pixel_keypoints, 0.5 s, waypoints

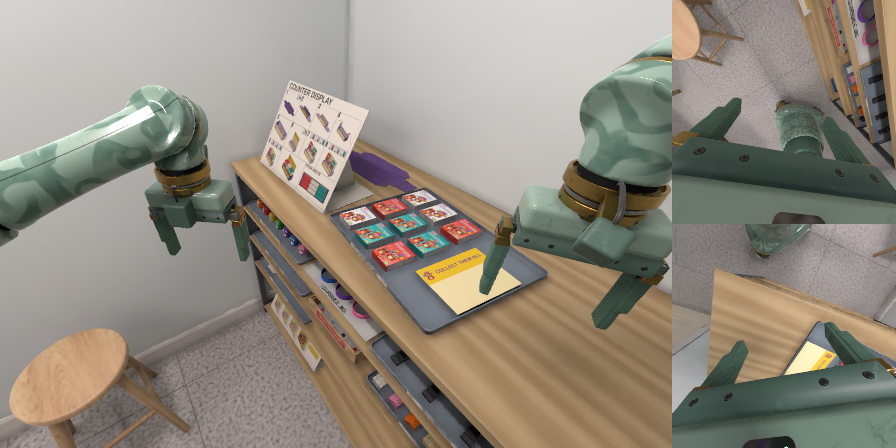R 229 82 351, -3 81 59, -92 -25 30, 105. L -210 41 520, 0 80 59, 99 7 -10, 110. Base. Head 7 36. Camera 513, 0 -80 -60

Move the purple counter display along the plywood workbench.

R785489614768668532685561643 L352441502
